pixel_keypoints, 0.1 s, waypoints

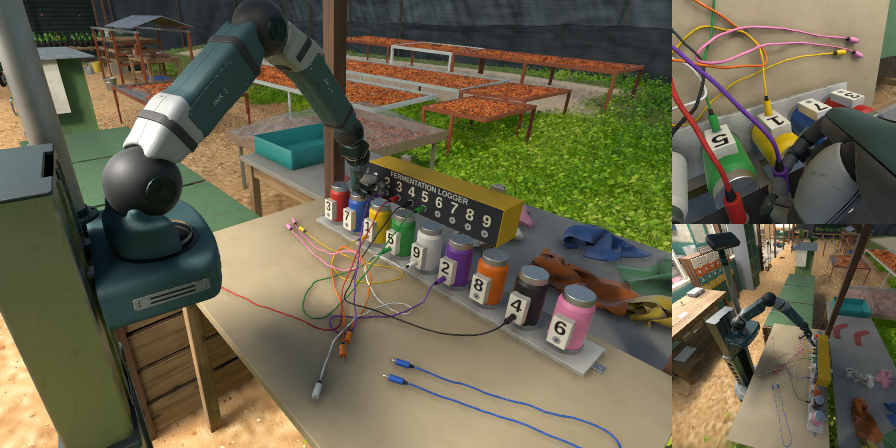R 131 -82 1174, 80 49 35, -54 33 77, 0, tips 19 34 107, 19 57 109, 6 40 64. Base. Camera 1540, 0 -89 -46

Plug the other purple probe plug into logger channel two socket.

R513422503547454506545456500t501523485i505478483m500500500 B500500499
